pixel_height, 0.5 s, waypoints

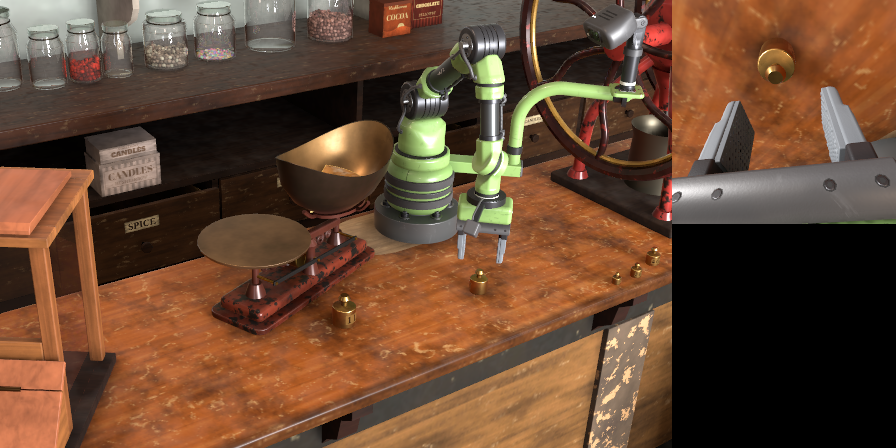R 282 819 1518, 0 100 0, -98 0 19, 59. Camera 890, 1 45 89, 100 -2 0

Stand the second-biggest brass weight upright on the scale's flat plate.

R478271040
